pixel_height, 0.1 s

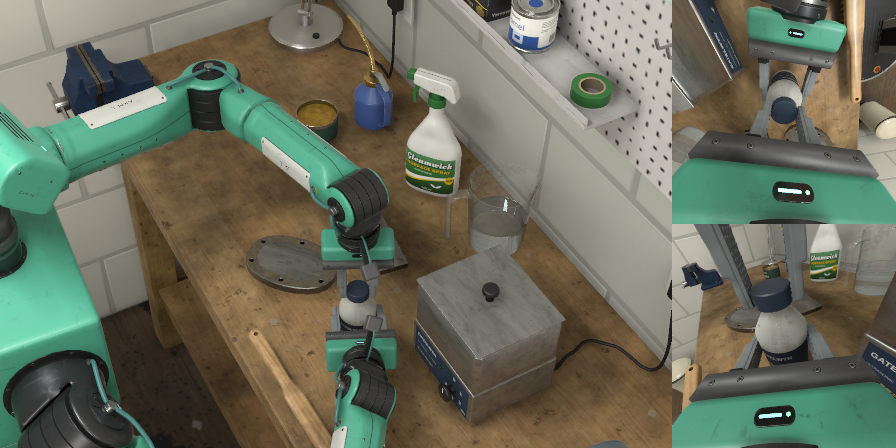R 19 1450 1179, -5 24 97, 100 1 5, 61. L 19 1380 1174, 0 100 0, -100 0 -1, 36. Camera 1528, -1 72 69, 100 1 0

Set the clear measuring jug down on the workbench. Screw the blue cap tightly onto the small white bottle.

R356312079499500500494 L357289146500558500492
